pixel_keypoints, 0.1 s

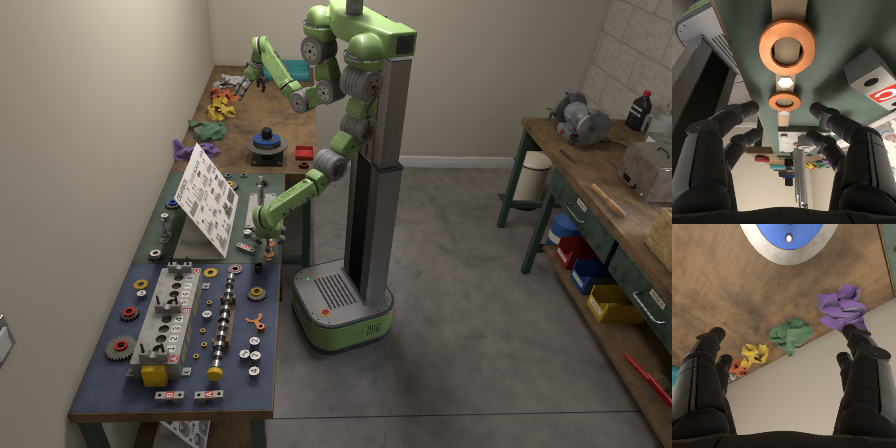R -410 -628 2401, -33 60 73, -63 43 -64, 126, tips 18 -74 147, 18 74 147, -18 74 147, -18 -74 147. L -254 52 1940, -7 30 95, -100 -1 -7, 56, tips 18 36 147, 18 -36 146, -18 -36 146, -18 36 146. Base. Camera 2023, 5 -81 -58

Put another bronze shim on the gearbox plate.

R419271500m500500500r500500500 L432507502422521502445521503t500500500i500500500m500500500r500501500 B500500500
